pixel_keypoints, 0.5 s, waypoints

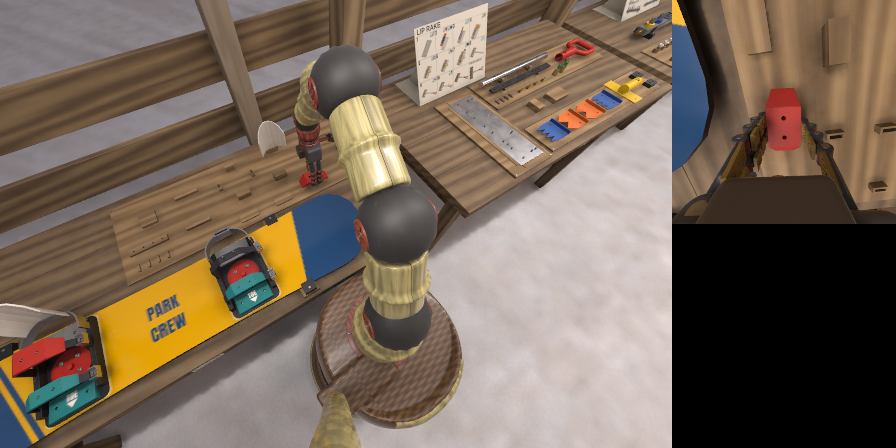R -89 -192 1050, 0 47 88, -44 -79 42, 51. Base. Camera 865, 0 -48 -88

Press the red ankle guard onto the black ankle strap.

R473387481479429485473413481 B500500500
